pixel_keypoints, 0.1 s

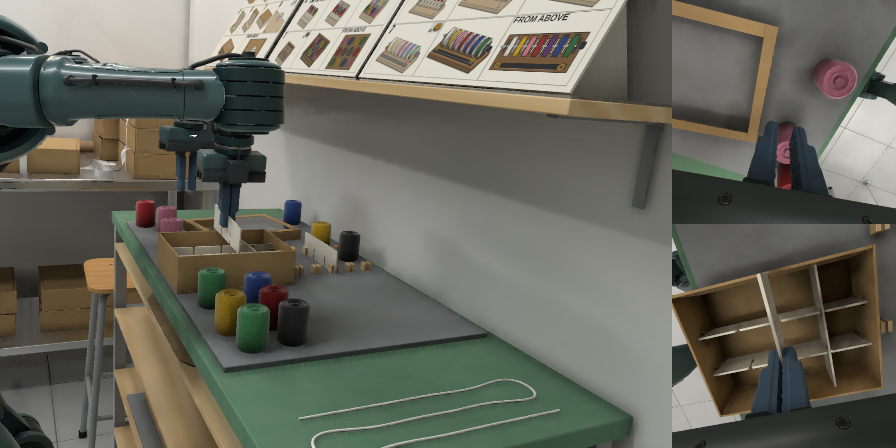R -191 -8 1108, -12 95 28, 89 -2 46, 1. L -316 -83 1331, -10 97 22, -80 6 -60, 13. Base. Camera 369, 9 -97 -22

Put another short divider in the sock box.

R396395501387495502395495500 L353355500
